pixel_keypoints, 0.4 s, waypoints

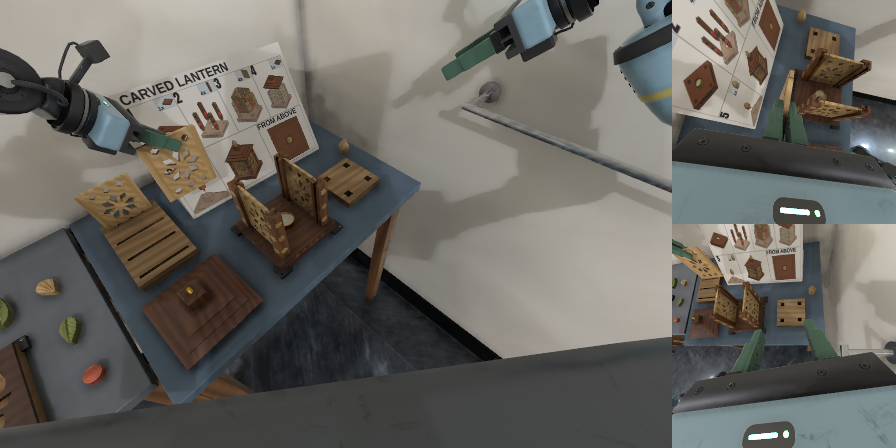R 191 -252 434, -60 13 79, 55 -65 52, 55. L -299 -147 505, 46 8 88, 72 55 -42, 6. Base. Head -7 52. Camera 551, 0 -62 -79

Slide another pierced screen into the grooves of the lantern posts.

R713171500 L343270450412331463405324459 B500500500
